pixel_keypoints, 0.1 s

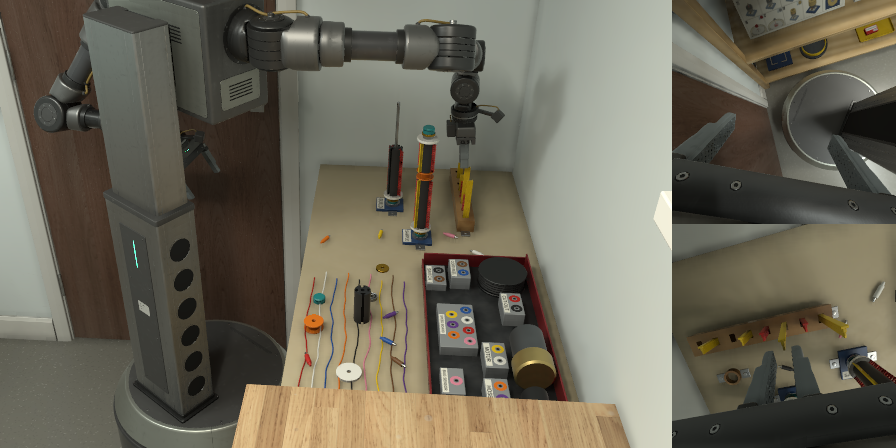R 335 -165 1935, 7 85 53, -6 53 -84, 20. L -375 -119 2077, 45 76 48, -49 65 -58, 110. Base. Camera 1814, 1 -85 -53

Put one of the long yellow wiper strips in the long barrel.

R627342500625400500626410500 L344384500 B500500500
